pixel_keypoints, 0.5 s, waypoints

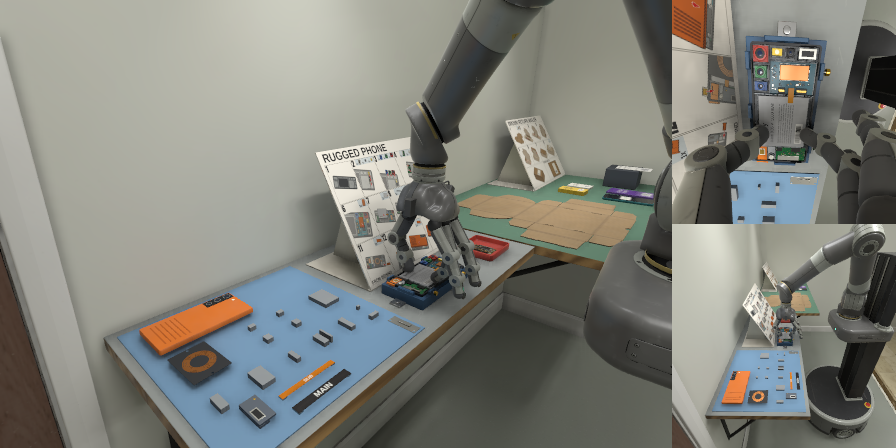R 171 86 759, 1 95 32, 72 22 -66, 40, tips 0 -32 176, 30 96 176, 0 31 178, -30 94 176. Base. Camera 1183, -1 -94 -33

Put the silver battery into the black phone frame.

R589477500570555505600572495t500494500i500530480m500505500r500530481 B500500500
